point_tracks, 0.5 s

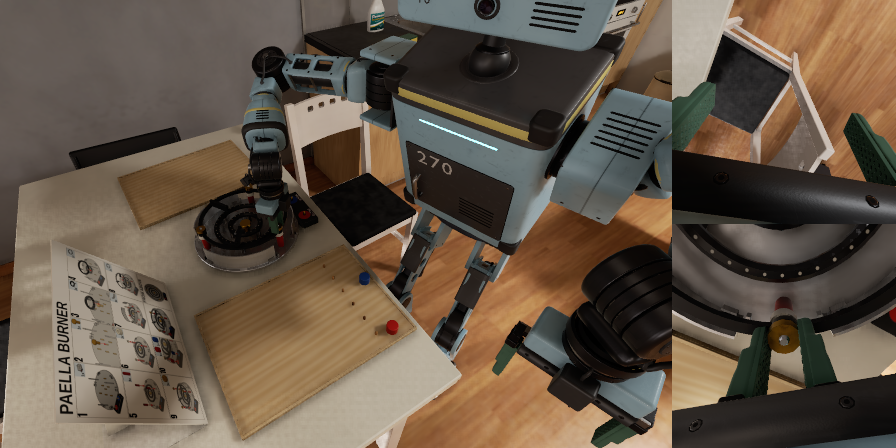R -170 4 1038, 1 71 70, 28 -67 68, 24. L 260 213 439, 1 72 69, 72 47 -50, 110. Base. Camera 815, -1 -72 -70
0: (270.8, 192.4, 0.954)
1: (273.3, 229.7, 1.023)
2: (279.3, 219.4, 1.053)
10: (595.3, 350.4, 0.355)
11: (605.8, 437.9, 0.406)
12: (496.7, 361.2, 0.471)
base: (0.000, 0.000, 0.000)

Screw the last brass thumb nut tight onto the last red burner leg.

0: (271.2, 192.4, 0.954)
1: (273.2, 225.0, 1.037)
2: (280.1, 224.1, 1.039)
10: (595.5, 350.4, 0.355)
11: (606.0, 437.8, 0.406)
12: (496.9, 361.2, 0.471)
